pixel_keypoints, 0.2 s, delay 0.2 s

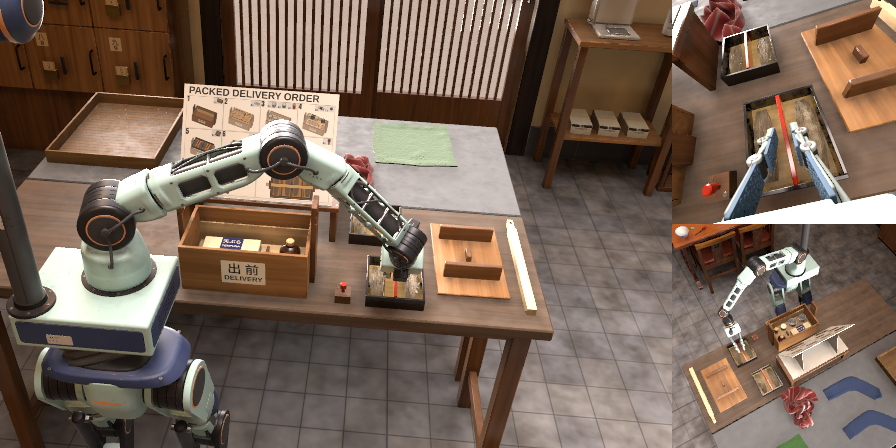R 153 124 1694, 0 29 96, 100 8 -2, 24. Base. Camera 1931, 5 -82 -58

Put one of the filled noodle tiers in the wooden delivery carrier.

R562562513549578512566579512
